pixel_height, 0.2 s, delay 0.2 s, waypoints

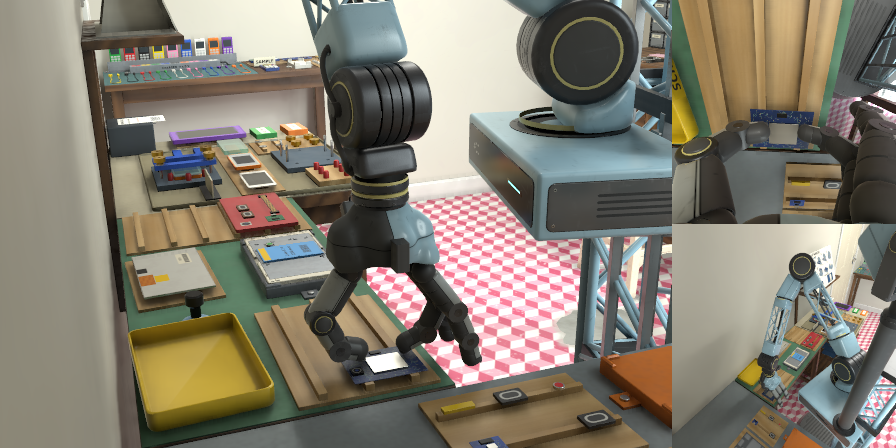R 36 417 757, 0 100 0, 96 0 29, 33, tips 0 -29 158, 30 94 176, 0 27 161, -30 94 177. Base. Camera 442, -1 33 94, 100 4 0

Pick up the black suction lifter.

R381338040500500498504t500497500i500520489m500501500r500523487 B501500500
